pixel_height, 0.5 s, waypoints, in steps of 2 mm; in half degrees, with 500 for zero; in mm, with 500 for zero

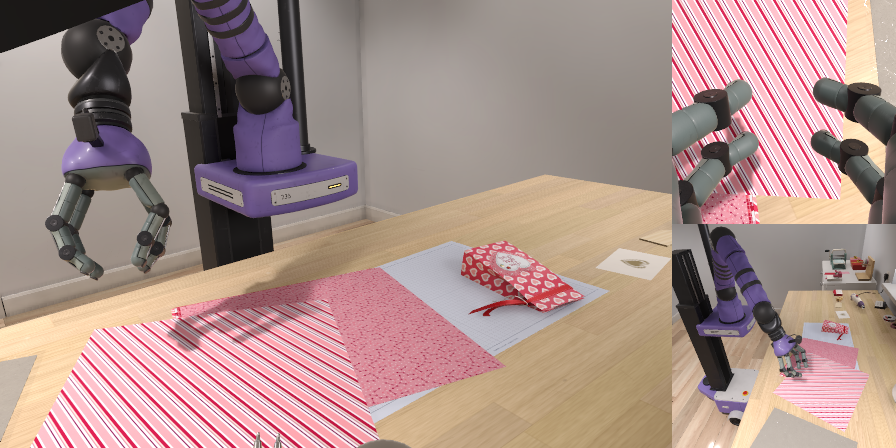R -247 195 519, 13 86 -49, -97 1 -24, 35, tips 18 -26 146, 18 25 146, -18 25 146, -18 -25 146. Camera 1076, -2 30 95, 100 5 0

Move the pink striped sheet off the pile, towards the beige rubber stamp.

R104336399557501516501t500500501i500501501m500501501r500499501
